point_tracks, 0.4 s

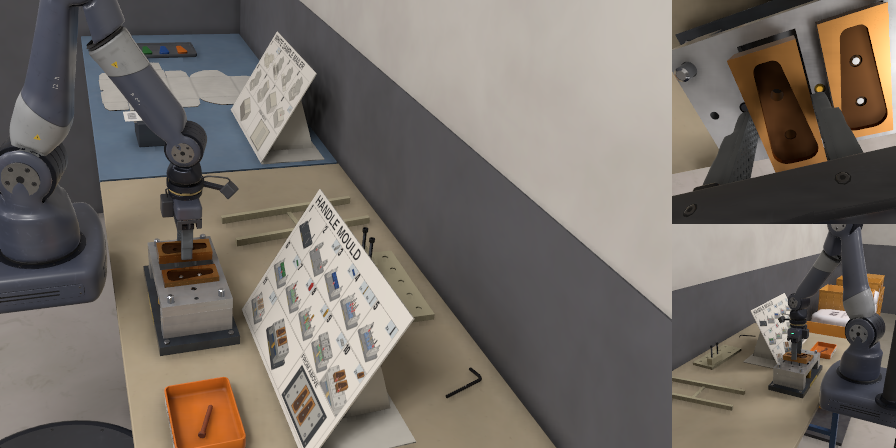R -300 42 1439, -12 84 53, 32 54 -78, 46. Base. Camera 899, 7 -87 -49
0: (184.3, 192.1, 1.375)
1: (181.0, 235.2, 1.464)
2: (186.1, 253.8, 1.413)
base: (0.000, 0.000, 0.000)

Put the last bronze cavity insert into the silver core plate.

0: (184.6, 195.3, 1.378)
1: (181.9, 239.3, 1.463)
2: (186.3, 255.3, 1.420)
